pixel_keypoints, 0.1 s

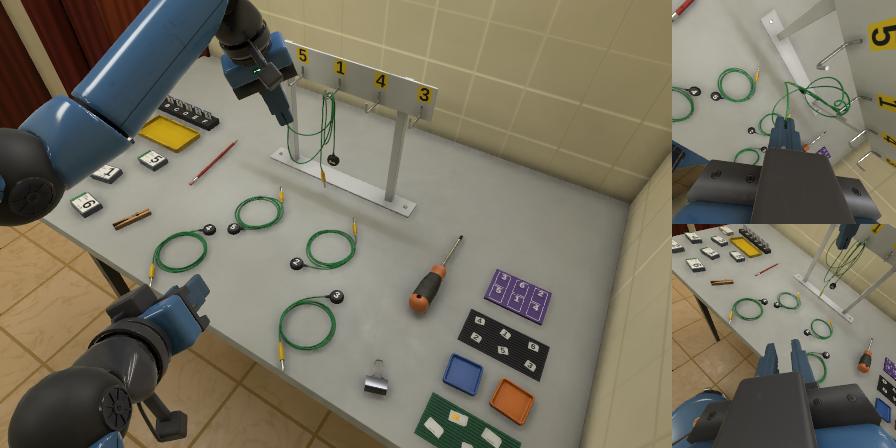R -184 86 525, 3 -26 97, 88 -45 -15, 22. L -86 -180 695, 26 51 82, 93 -37 -7, 2. Camera 1424, 2 -67 -74

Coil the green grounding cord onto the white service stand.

R306679500 L428220484464313485450325480
